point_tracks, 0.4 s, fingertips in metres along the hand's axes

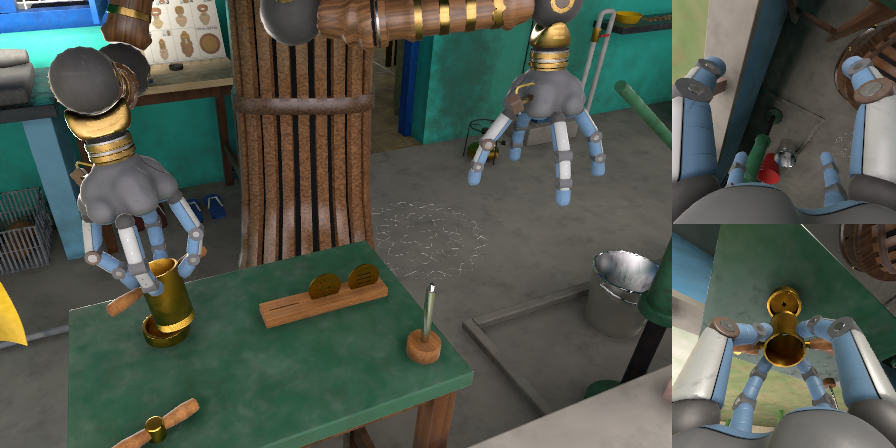R -264 71 778, 17 89 43, 97 -23 9, 53, tips 0 -36 179, 38 -1 178, 0 37 179, -35 0 178. L 355 -93 933, 6 90 43, -100 7 -1, 195, tips 0 110 179, 110 0 179, 0 -110 179, -110 0 179. Base. Camera 609, 1 -84 -54
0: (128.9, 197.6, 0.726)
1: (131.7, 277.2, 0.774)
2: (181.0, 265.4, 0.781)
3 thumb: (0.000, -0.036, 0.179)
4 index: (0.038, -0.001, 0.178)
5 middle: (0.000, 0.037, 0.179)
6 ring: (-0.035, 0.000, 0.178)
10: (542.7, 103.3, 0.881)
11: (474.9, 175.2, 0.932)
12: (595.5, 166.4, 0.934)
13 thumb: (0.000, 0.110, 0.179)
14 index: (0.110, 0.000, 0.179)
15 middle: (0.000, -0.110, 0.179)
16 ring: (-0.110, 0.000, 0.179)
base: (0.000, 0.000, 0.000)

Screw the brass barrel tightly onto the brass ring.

0: (127.0, 196.3, 0.727)
1: (135.1, 274.7, 0.776)
2: (174.5, 265.0, 0.781)
3 thumb: (0.000, -0.012, 0.167)
4 index: (0.005, 0.000, 0.161)
5 middle: (0.002, 0.004, 0.161)
6 ring: (-0.004, 0.000, 0.161)
10: (542.8, 103.3, 0.881)
11: (474.9, 175.1, 0.932)
12: (595.6, 166.5, 0.934)
